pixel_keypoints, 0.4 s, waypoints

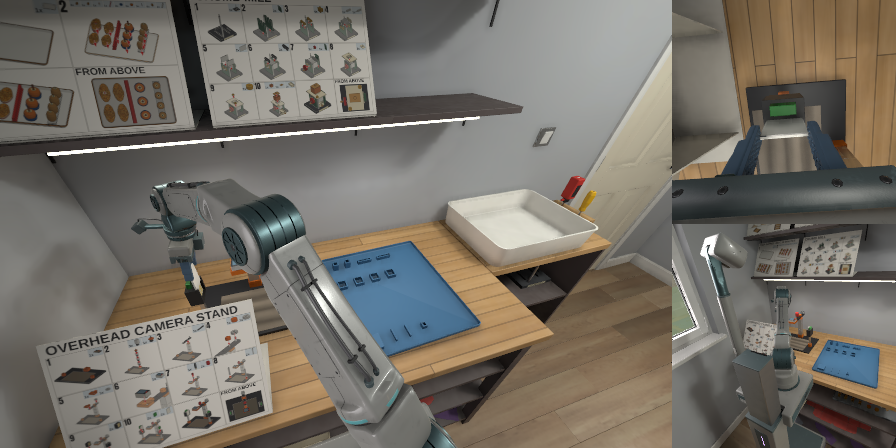R -401 124 721, -13 82 56, -28 -57 77, 49. Base. Camera 774, 0 -81 -59

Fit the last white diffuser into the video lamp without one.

R348519510355581515358559504 B500500500
